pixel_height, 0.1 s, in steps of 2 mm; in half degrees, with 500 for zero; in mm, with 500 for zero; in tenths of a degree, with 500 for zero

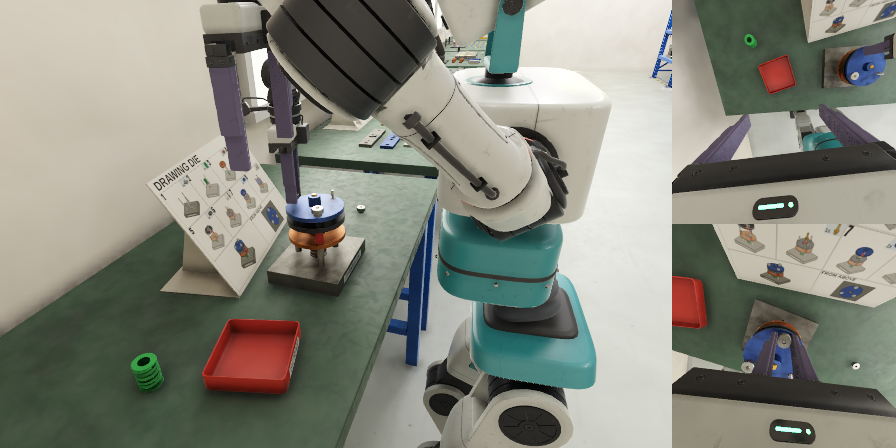R -113 373 852, 0 100 0, 14 0 99, 25. L -103 159 538, 0 100 0, 29 0 96, 128. Base. Camera 1394, -2 47 88, 100 5 0

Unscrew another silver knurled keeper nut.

R292194511500446500515 L263142618 B500500500
